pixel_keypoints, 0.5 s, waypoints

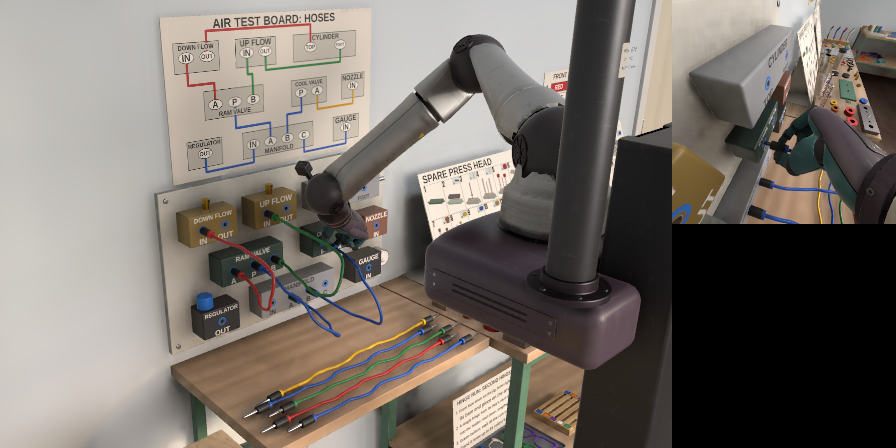R -8 45 1464, -34 65 68, 77 -22 59, 3, tips 15 34 124, 16 60 126, 7 45 63, -10 43 56, -22 42 51. Base. Camera 1604, 0 -94 -35

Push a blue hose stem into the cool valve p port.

R514474501489532499501527502t500496500i499504500m500499501r500500499l501500500 B500500500
